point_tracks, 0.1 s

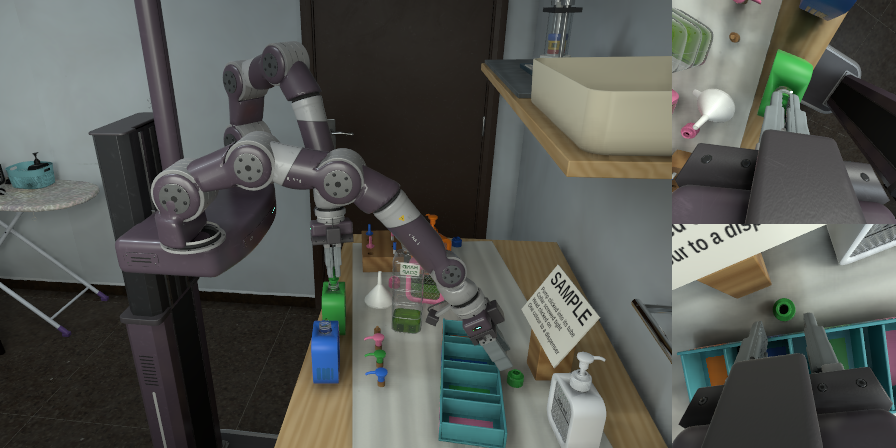R 338 266 1038, 56 80 22, -21 39 -90, 44. L -5 111 1211, 5 97 23, -99 8 -11, 7. Base. Camera 742, -3 -92 -40
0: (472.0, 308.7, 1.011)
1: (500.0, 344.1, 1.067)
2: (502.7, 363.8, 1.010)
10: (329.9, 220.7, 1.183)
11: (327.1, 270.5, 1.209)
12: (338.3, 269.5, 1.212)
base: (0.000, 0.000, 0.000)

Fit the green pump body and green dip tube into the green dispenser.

0: (472.0, 308.6, 1.012)
1: (500.0, 344.0, 1.067)
2: (502.6, 363.7, 1.010)
10: (329.8, 223.7, 1.186)
11: (328.6, 273.2, 1.212)
12: (336.9, 272.4, 1.215)
